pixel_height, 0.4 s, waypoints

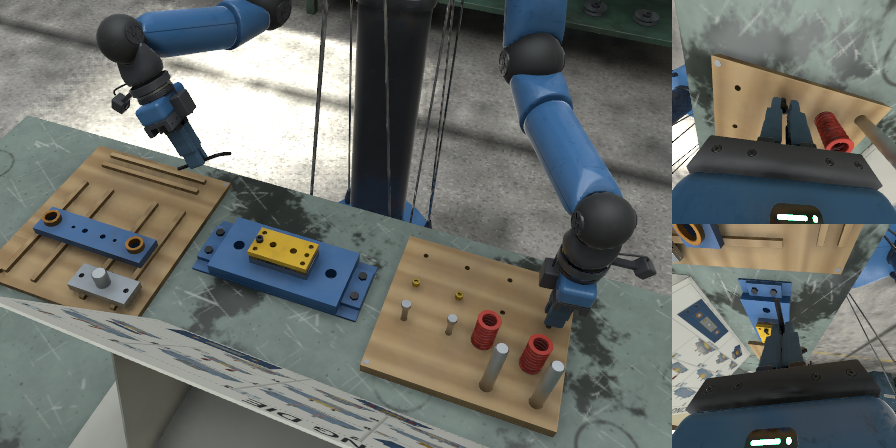R -237 710 768, 42 86 -29, 20 22 95, 5. L 355 806 514, 0 100 -1, -26 -1 -97, 12. Base. Camera 842, 1 75 66, 100 -1 0

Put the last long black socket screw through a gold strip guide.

R208153135490473504495 L554314035500500500488 B500500500
